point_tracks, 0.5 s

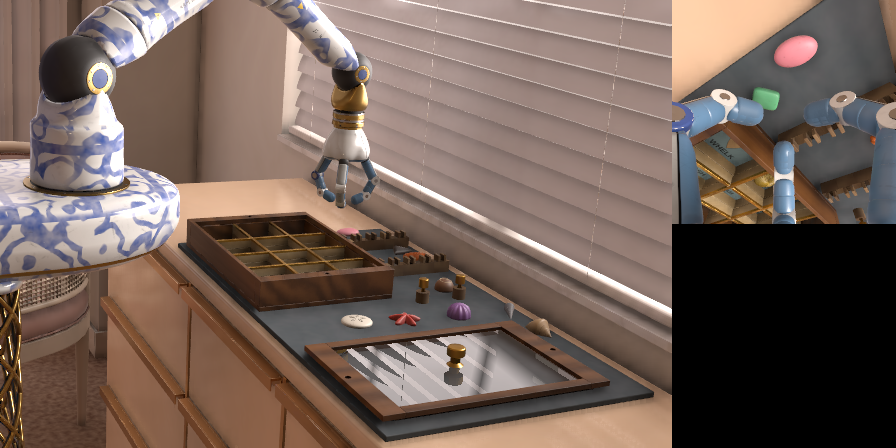R 12 -37 2082, -7 96 27, 81 21 -55, 36, tips 0 -26 133, 22 13 132, -22 13 133. Base. Camera 614, 7 -96 -27
0: (345.8, 141.0, 2.050)
1: (329.4, 200.4, 2.098)
2: (353.3, 206.4, 2.067)
3: (0.000, -0.026, 0.133)
4: (0.022, 0.013, 0.132)
5: (-0.022, 0.013, 0.133)
base: (0.000, 0.000, 0.000)

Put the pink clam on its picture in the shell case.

0: (353.0, 137.3, 2.091)
1: (333.9, 196.7, 2.129)
2: (362.8, 200.0, 2.121)
4: (0.023, 0.013, 0.133)
5: (-0.023, 0.013, 0.133)
base: (0.000, 0.000, 0.001)
